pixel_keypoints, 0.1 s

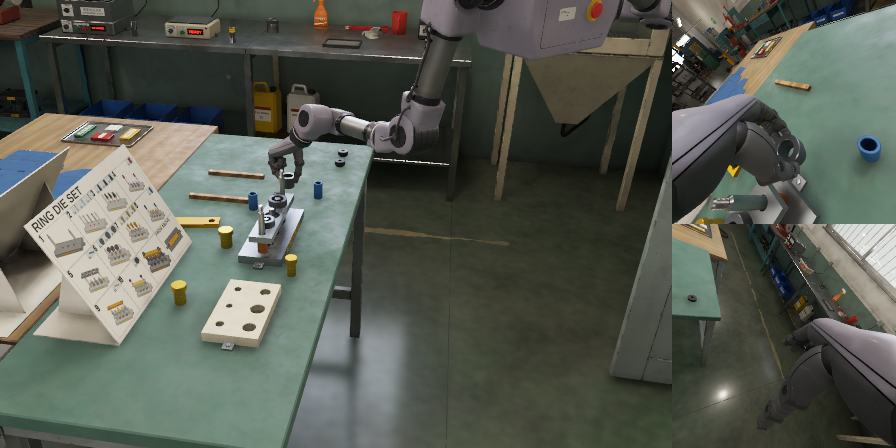R 528 -554 2045, -2 88 48, -58 -40 71, 96, tips 15 -12 123, 26 105 124, 5 106 125, -16 106 122, -40 102 103. L -136 -137 1844, -2 88 48, 81 30 -51, 38, tips 15 -20 124, 23 -72 125, 5 -72 125, -11 -41 59, -27 -38 55. Base. Camera 869, 2 -88 -48

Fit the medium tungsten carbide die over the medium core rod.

R672177500 L450340480456404483444400478t503471492i499514497m500515495r500499497l500499498
